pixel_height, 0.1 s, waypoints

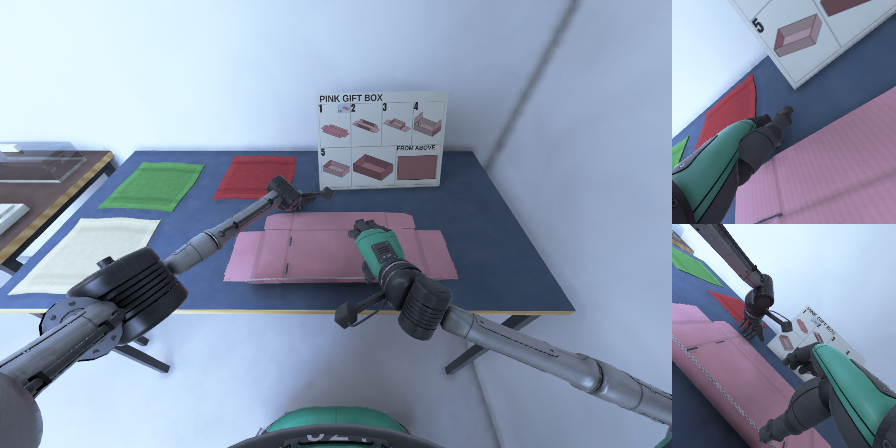R 54 450 314, -9 89 45, -29 -46 84, 89, tips 15 -5 125, 21 98 126, 4 100 125, -13 99 122, -27 99 105. L -117 576 544, -1 100 -1, 10 0 -99, 0, tips 64 -96 79, 23 -80 105, 5 -84 111, -13 -78 105, -32 -69 91. Base. Head 0 44. Camera 575, 0 74 67, 100 0 0

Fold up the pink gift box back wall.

R363252125506478507507t500493498i500507498m500507500r500507500l499505497 L298217000500500500500t500500500i500499500m500499501r500499501l500500500 B500500500 E501499
